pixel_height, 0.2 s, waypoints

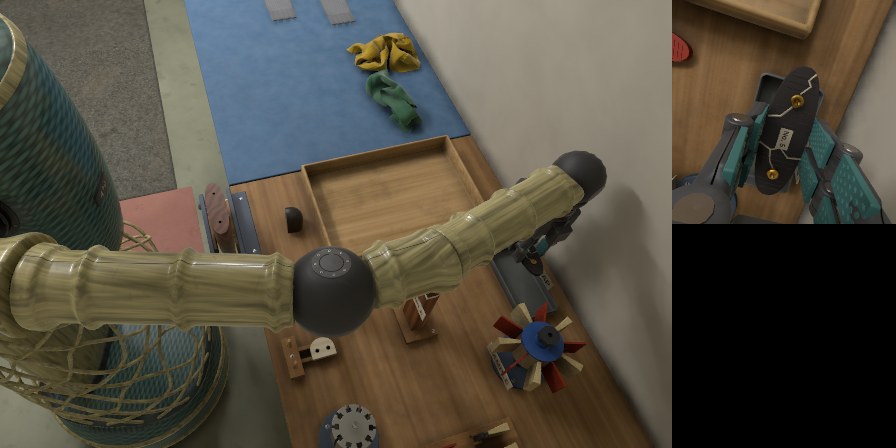R 435 881 513, 0 100 0, 96 0 30, 40. Base. Camera 983, 4 85 53, 100 -5 0

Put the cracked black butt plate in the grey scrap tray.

R526244102500500500492 B504500500
